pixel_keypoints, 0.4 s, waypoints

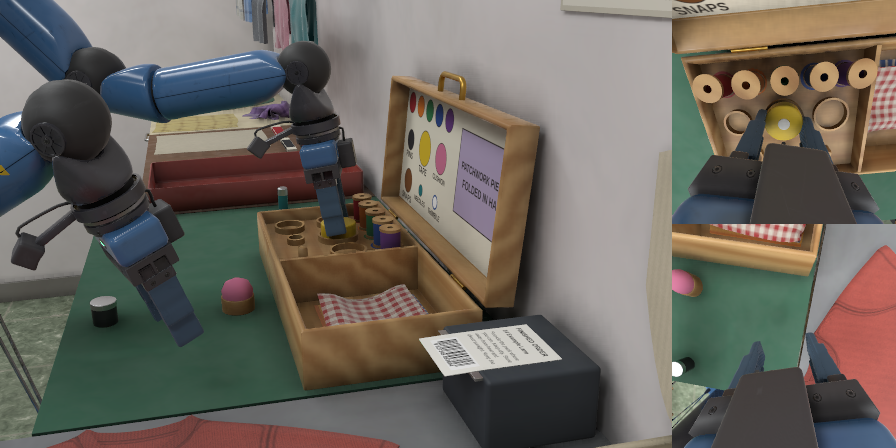R -165 95 770, 33 83 46, 51 25 -82, 60. L 1 -5 1105, 20 93 29, -7 31 -95, 49. Base. Camera 1177, -3 -95 -31

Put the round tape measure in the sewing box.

R285490501326617500352658500 L483380501498511497501486506 B500500500
